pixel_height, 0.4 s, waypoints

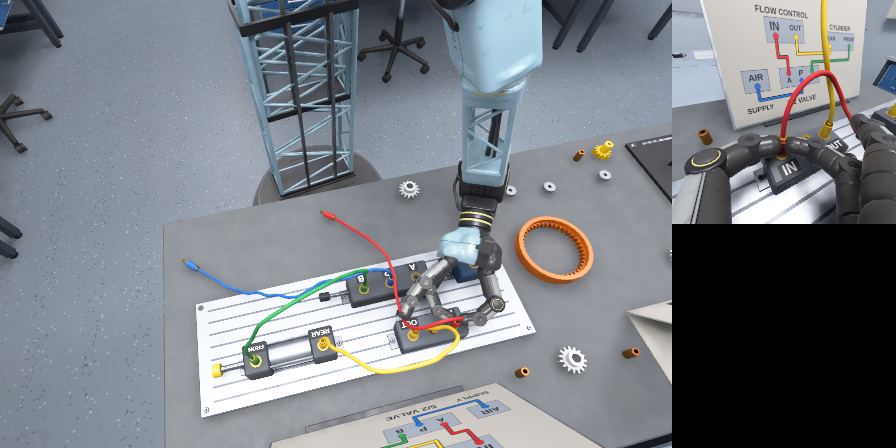R 210 705 205, -25 36 -90, -97 -3 25, 4, tips 0 -16 160, 30 95 176, 0 11 162, -30 95 176. Base. Camera 781, -1 86 51, 100 2 0

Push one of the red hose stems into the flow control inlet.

R453319064502500500496t500521485i500500500m500467474
